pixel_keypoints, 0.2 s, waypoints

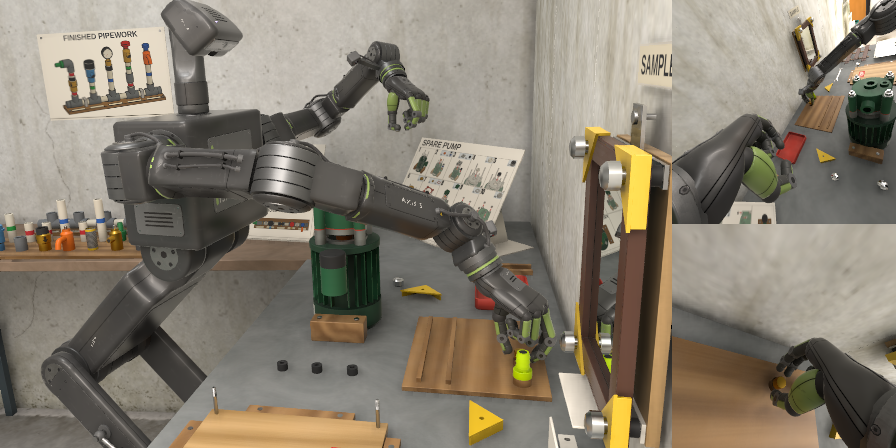R 297 201 968, 5 97 25, 84 10 -53, 28, tips 15 26 124, 24 68 125, 6 68 125, -10 40 66, -22 39 59. L 152 -206 1361, -4 100 1, -56 -3 83, 8, tips 18 -30 106, 18 -64 108, 6 -44 74, -10 -40 66, -22 -39 60. Base. Camera 487, -5 -97 -25

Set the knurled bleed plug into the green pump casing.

R685581500671682497695689502t500505500i500495500m500495500r500500500l500499499 L568284500561364502571362498t500500500i500500500m500500500r500500500l500500500 B500500500
